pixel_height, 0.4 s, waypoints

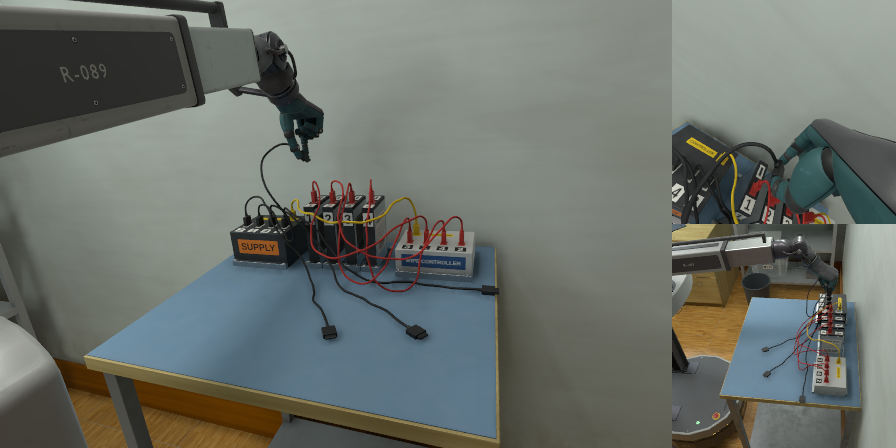R -88 118 892, 2 100 7, 43 -7 90, 1, tips 14 33 121, 16 67 123, 7 32 70, -8 29 64, -17 31 56. Base. Camera 386, -3 31 95, 100 9 0

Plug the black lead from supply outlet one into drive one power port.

R312164229507492525499t503518493i502481495m500500501r500500499l501500500 B500500500
